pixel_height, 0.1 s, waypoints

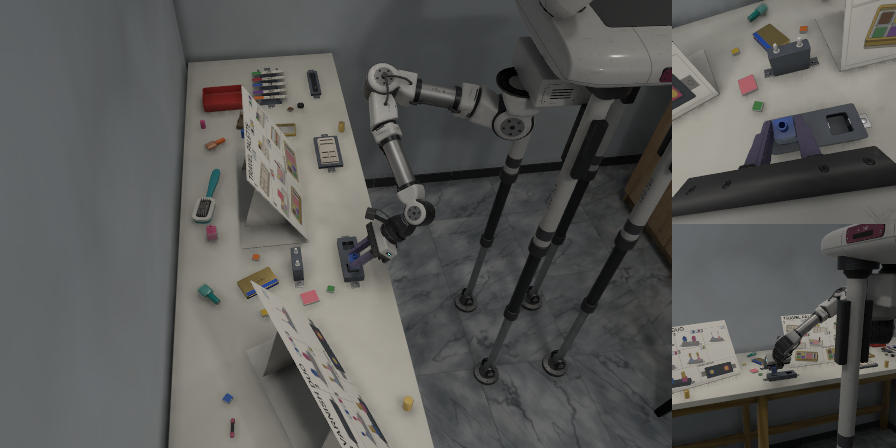R 62 1210 985, -72 69 -10, -14 0 99, 30. Base. Camera 1271, 1 74 68, 100 -1 0

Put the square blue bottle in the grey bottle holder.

R352260049500500501470 B500500500
